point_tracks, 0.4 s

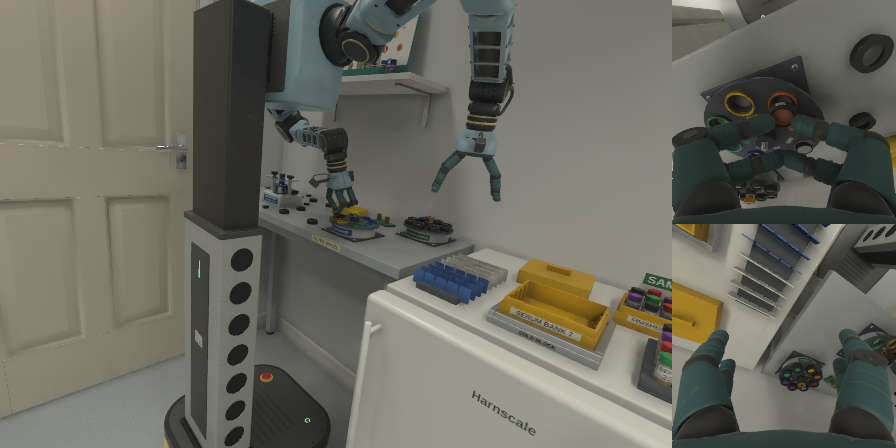R 297 -81 764, -7 91 41, -95 -18 24, 112, tips 19 -66 131, 19 66 131, -19 66 131, -19 -66 131. L 21 -35 1033, 13 93 35, -40 -28 87, 13, tips 19 14 109, 19 -16 110, -19 -6 104, -19 6 104. Base. Camera 1130, 11 -96 -25
0: (477.0, 134.6, 0.715)
1: (495.1, 192.3, 0.748)
2: (435.0, 183.6, 0.780)
3: (0.019, -0.066, 0.131)
4: (0.019, 0.066, 0.131)
5: (-0.019, 0.066, 0.131)
6: (-0.019, -0.066, 0.131)
10: (336.9, 173.9, 0.991)
11: (339.6, 210.4, 1.048)
12: (344.1, 213.0, 1.019)
13: (0.019, 0.014, 0.109)
14: (0.019, -0.016, 0.110)
15: (-0.019, -0.006, 0.104)
16: (-0.019, 0.006, 0.104)
base: (0.000, 0.000, 0.000)

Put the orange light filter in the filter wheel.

0: (476.9, 134.6, 0.716)
1: (495.0, 192.3, 0.749)
2: (434.9, 183.6, 0.780)
10: (336.9, 175.5, 0.990)
11: (340.6, 212.6, 1.041)
12: (343.3, 214.2, 1.023)
13: (0.019, 0.009, 0.107)
14: (0.019, -0.006, 0.103)
15: (-0.019, -0.008, 0.106)
16: (-0.019, 0.009, 0.106)
